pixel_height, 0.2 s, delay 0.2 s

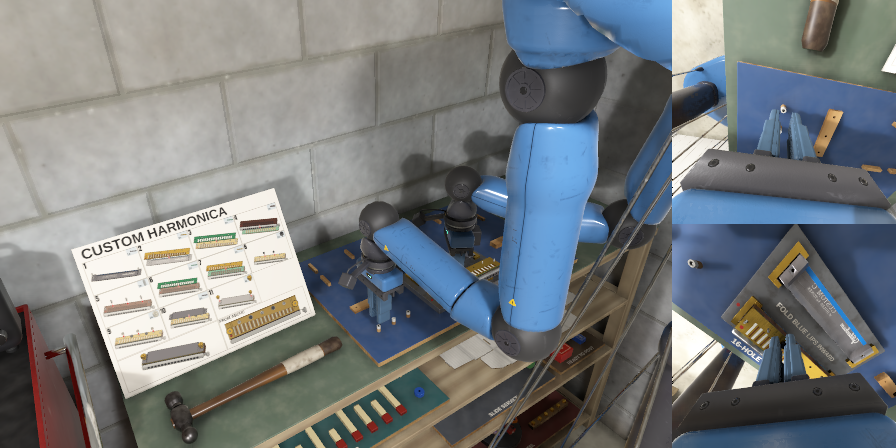R 242 692 932, 0 100 0, 3 0 100, 9. L 58 698 804, 0 100 0, -53 0 85, 16. Base. Camera 757, -2 51 86, 100 5 0

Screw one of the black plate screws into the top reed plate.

R454270066500500500506 L379312059 B500500500
